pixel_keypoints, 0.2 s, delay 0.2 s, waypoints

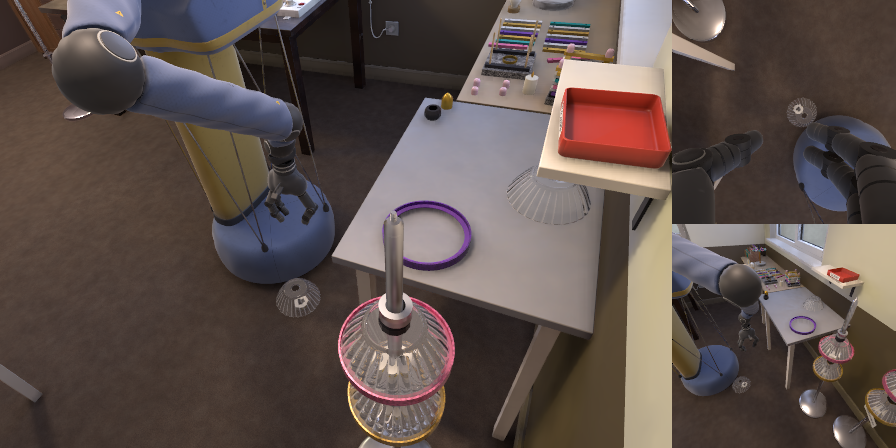R -124 -24 1275, 6 69 72, -92 -23 30, 50, tips 0 -37 177, 15 36 178, -15 35 178. Base. Camera 1500, -10 -69 -71

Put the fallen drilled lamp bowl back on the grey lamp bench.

R442460571460503571436500562t500500500i500500500m500500500 B500500500
